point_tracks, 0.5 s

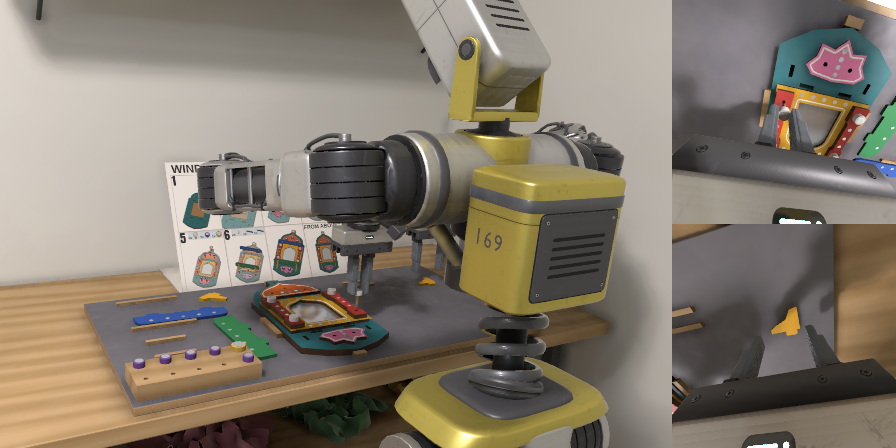R 214 98 1499, -7 97 24, 86 -6 50, 58. L 43 122 1235, -7 97 24, -87 6 -50, 16. Base. Camera 509, 7 -97 -25
0: (432.1, 215.0, 1.470)
1: (413.2, 266.3, 1.479)
2: (439.5, 263.1, 1.518)
10: (362.4, 226.0, 1.207)
11: (349.4, 287.2, 1.226)
12: (365.1, 285.2, 1.244)
base: (0.000, 0.000, 0.000)

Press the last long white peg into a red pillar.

0: (432.1, 215.0, 1.469)
1: (413.2, 266.3, 1.479)
2: (439.4, 263.1, 1.518)
10: (361.8, 230.1, 1.208)
11: (352.4, 290.6, 1.232)
12: (361.2, 289.4, 1.242)
